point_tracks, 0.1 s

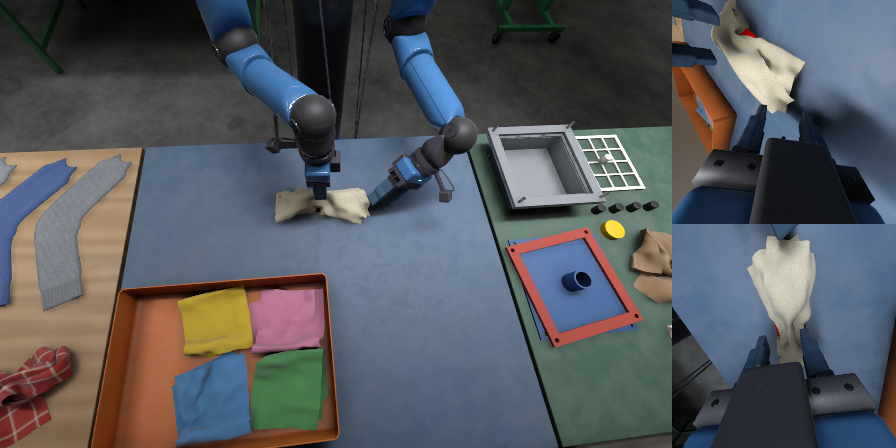R -36 -92 710, 1 38 92, 1 92 -38, 45. L 110 -62 746, -64 54 55, 64 -3 77, 48. Base. Camera 704, 6 -39 -92
0: (316.4, 153.9, 0.599)
1: (319.8, 172.3, 0.722)
2: (319.6, 196.5, 0.697)
10: (417.4, 166.9, 0.680)
11: (386.3, 198.4, 0.772)
12: (371.7, 197.3, 0.720)
base: (0.000, 0.000, 0.000)

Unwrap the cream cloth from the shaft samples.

0: (316.4, 154.0, 0.599)
1: (319.8, 172.3, 0.722)
2: (319.6, 196.5, 0.697)
10: (414.5, 169.5, 0.684)
11: (383.0, 200.6, 0.775)
12: (368.7, 199.3, 0.722)
